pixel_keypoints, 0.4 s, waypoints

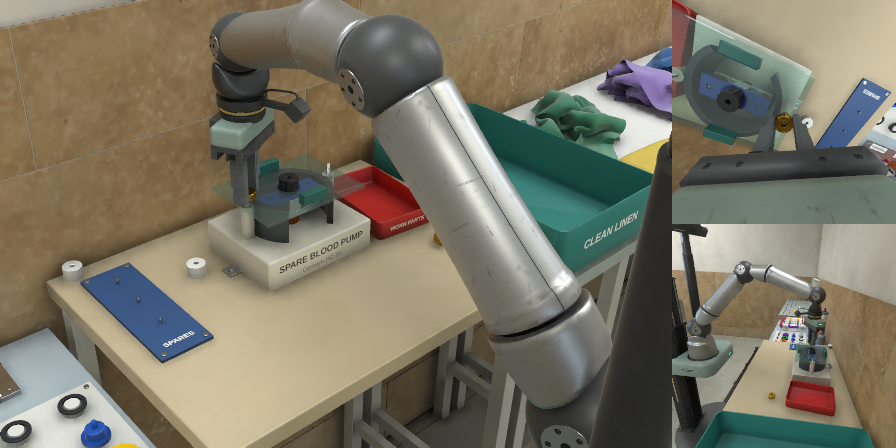R -130 -47 1202, -1 86 51, -34 48 -81, 24. Camera 710, 1 -86 -52

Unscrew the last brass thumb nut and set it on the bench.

R406336501407445492412454509
